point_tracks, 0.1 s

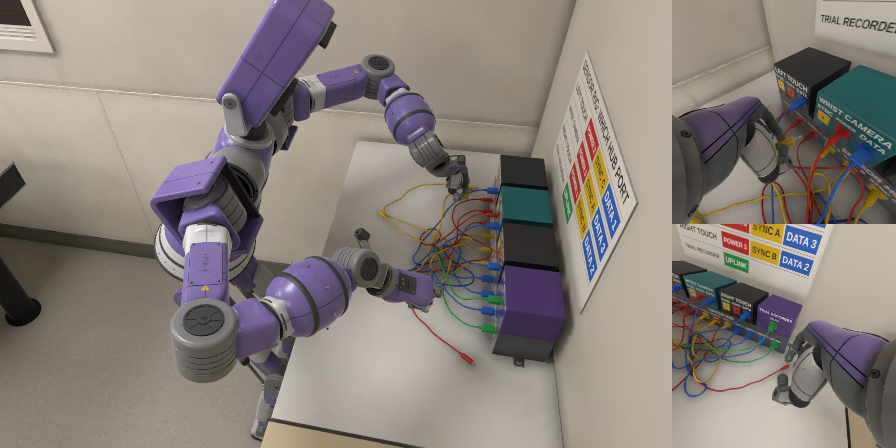R 162 155 1058, 12 45 89, 99 5 -15, 12, tips 17 28 107, 17 66 108, 7 43 74, -10 40 66. L 344 -67 1372, 30 86 41, -51 51 -69, 0, tips 17 -36 106, 19 -56 108, 7 -45 63, -11 -43 55. Base. Camera 1041, -3 -72 -69
0: (413.6, 276.8, 0.952)
1: (404.9, 296.6, 1.061)
2: (420.1, 297.6, 1.056)
3: (0.017, 0.028, 0.107)
4: (0.017, 0.066, 0.108)
5: (0.007, 0.043, 0.074)
6: (-0.010, 0.040, 0.066)
10: (452.7, 157.8, 1.322)
11: (460.6, 199.9, 1.365)
12: (463.1, 196.4, 1.379)
13: (0.017, -0.036, 0.106)
14: (0.019, -0.056, 0.108)
15: (0.007, -0.045, 0.063)
16: (-0.011, -0.043, 0.055)
base: (0.000, 0.000, 0.000)

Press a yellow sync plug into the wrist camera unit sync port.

0: (413.6, 276.9, 0.952)
1: (404.7, 296.6, 1.061)
2: (420.3, 297.7, 1.056)
10: (459.3, 162.6, 1.324)
11: (469.9, 202.9, 1.370)
12: (470.7, 199.1, 1.385)
13: (0.021, -0.058, 0.091)
14: (0.024, -0.035, 0.092)
